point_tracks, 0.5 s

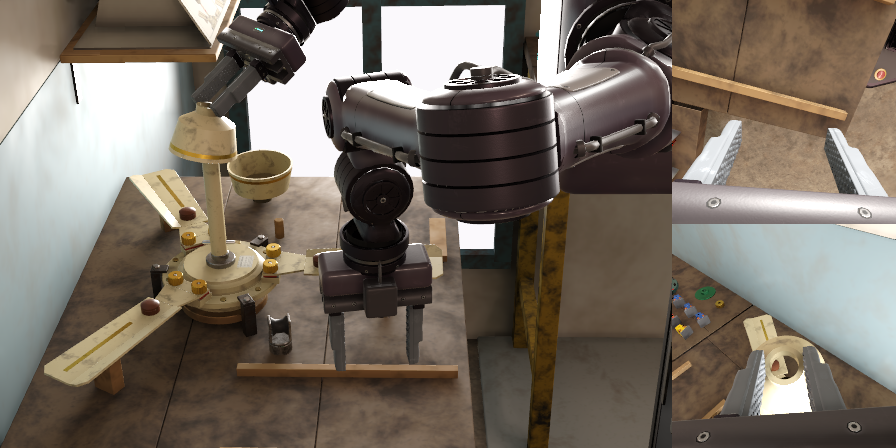R -156 -155 1396, -64 72 -26, -67 -36 65, 30. L 43 138 1185, 3 86 51, 99 -9 9, 67. Base. Camera 861, -3 -86 -50
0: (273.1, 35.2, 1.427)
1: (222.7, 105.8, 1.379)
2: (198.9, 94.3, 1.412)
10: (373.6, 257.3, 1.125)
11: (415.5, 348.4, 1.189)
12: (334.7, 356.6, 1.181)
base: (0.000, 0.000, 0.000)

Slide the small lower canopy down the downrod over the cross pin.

0: (275.1, 60.7, 1.444)
1: (222.6, 129.9, 1.400)
2: (204.3, 120.6, 1.426)
10: (373.9, 257.3, 1.124)
11: (415.7, 348.4, 1.189)
12: (334.9, 356.6, 1.181)
